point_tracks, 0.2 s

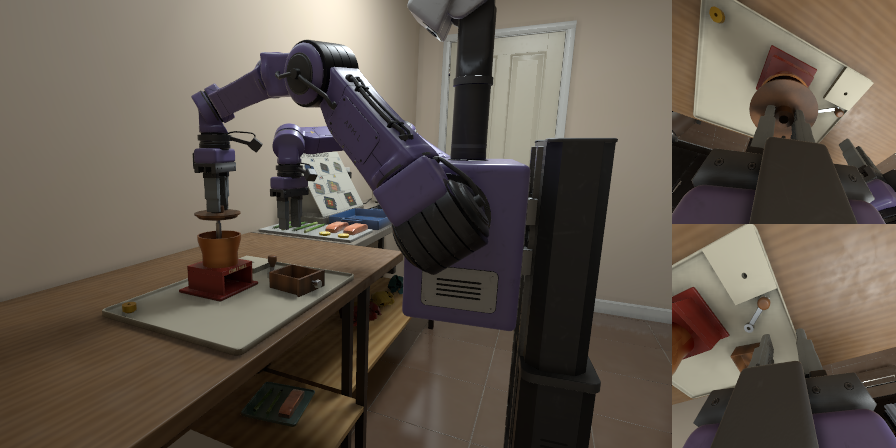R -120 -1 1073, -1 98 18, 60 -14 79, 35. L -259 -41 898, -1 98 19, 21 -18 96, 27. Base. Camera 324, 1 -98 -18
0: (288.5, 176.5, 1.051)
1: (281.7, 224.0, 1.051)
2: (296.2, 221.1, 1.095)
10: (214.3, 148.8, 0.876)
11: (221.7, 203.1, 0.920)
12: (211.4, 206.0, 0.876)
base: (0.000, 0.000, 0.000)

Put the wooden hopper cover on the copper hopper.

0: (288.6, 176.6, 1.052)
1: (281.8, 224.1, 1.052)
2: (296.3, 221.2, 1.095)
10: (214.8, 152.2, 0.877)
11: (219.4, 207.1, 0.909)
12: (214.9, 208.4, 0.889)
